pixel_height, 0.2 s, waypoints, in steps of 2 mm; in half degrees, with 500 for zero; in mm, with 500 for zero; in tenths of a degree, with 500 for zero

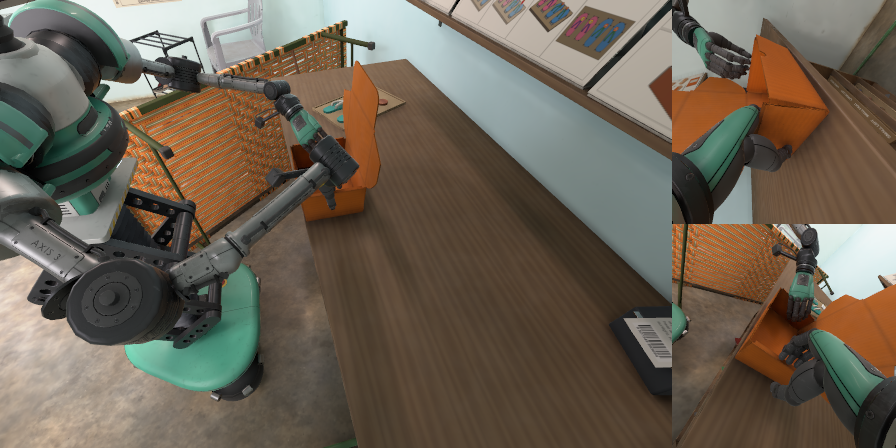R -35 473 505, 6 99 10, -17 -9 98, 38, tips 15 20 124, 21 73 125, 4 74 125, -12 73 121, -27 75 109. L -63 539 755, 56 83 7, -23 7 97, 5, tips 16 -43 122, 21 -61 124, 4 -63 124, -12 -64 121, -28 -65 109. Base. Camera 1369, -3 75 66, 100 4 0

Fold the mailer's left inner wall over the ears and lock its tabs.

R329198443498500501502t500500500i499501501m501502502l500500500 L322158409500500500495t501496499i500499500m500499500r500501500l500501500 B500500500
